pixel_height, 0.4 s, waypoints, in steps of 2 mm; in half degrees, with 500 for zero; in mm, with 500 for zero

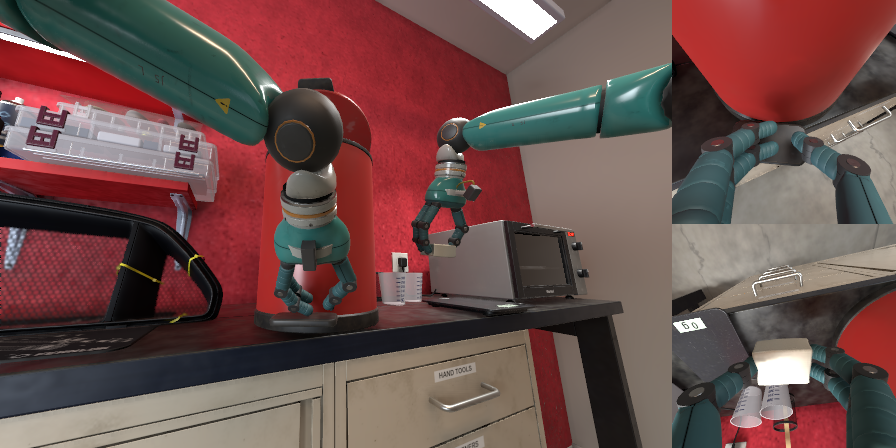R 224 -58 509, -11 95 30, -96 -2 -29, 50, tips 0 -34 146, 12 33 147, -12 33 147. L -28 40 358, 1 71 71, 100 0 -1, 14, tips 0 17 146, 12 -16 147, -12 -13 144. Camera 1013, 0 -21 98, 100 0 0

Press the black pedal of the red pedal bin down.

R433214570511493505498t500502500i500499500m500499500 L317324470498500499502t500500500i500500500m500496504
